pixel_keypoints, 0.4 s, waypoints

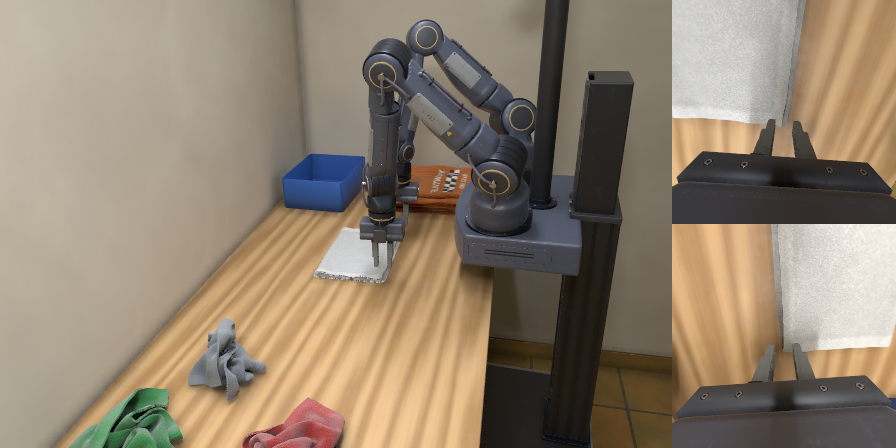R 191 -8 1810, 5 91 42, -97 -5 23, 24. L 124 100 1584, 5 91 42, 97 5 -23, 24. Base. Camera 809, -5 -91 -41

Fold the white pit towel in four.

R561428495570484494553483496 L544480494554544494535542495
